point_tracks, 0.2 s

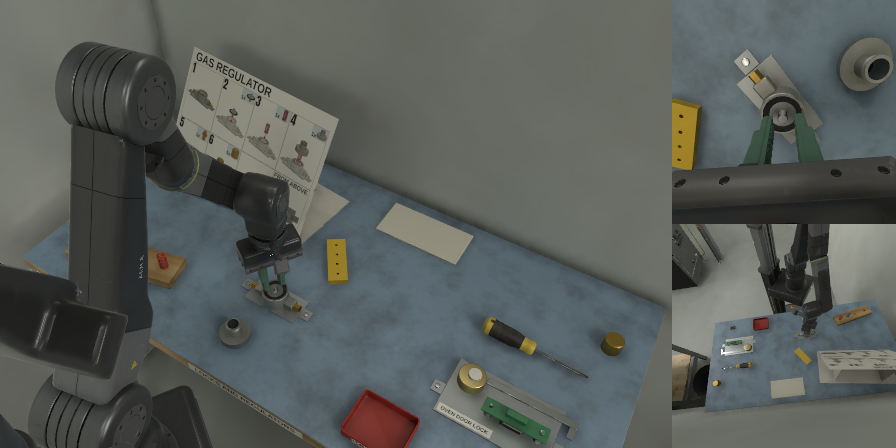R -122 110 1188, 0 68 73, -91 31 -29, 22. Base. Camera 1010, 0 -68 -73
0: (267.5, 238.8, 1.100)
1: (282.3, 276.1, 1.194)
2: (262.1, 283.3, 1.182)
base: (0.000, 0.000, 0.000)

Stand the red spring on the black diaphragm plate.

0: (253.1, 227.3, 1.088)
1: (272.5, 264.7, 1.185)
2: (245.2, 274.2, 1.168)
